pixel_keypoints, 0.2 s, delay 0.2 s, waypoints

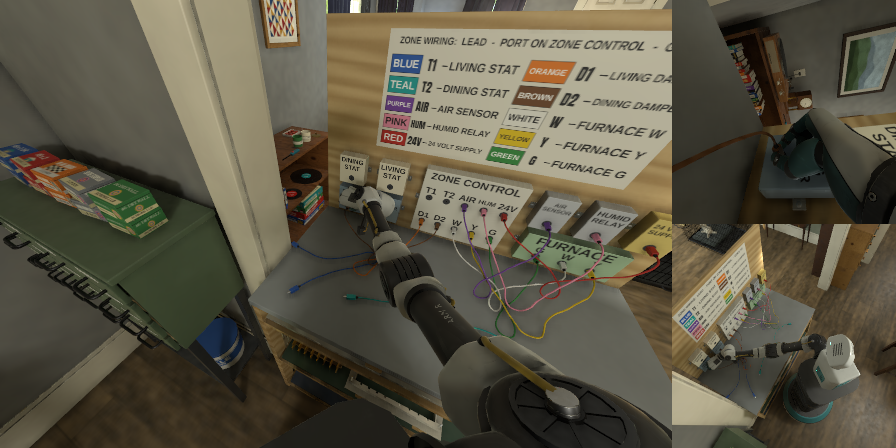R 51 -76 935, 4 9 99, -90 -43 8, 1, tips 20 35 124, 17 56 125, 7 45 63, -10 43 56, -22 42 51. Base. Head -25 39. Camera 1474, 1 -76 -65

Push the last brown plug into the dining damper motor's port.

R512463500516473499508468501t500498500i500502500r500500500l501499501 B500500500 E500502
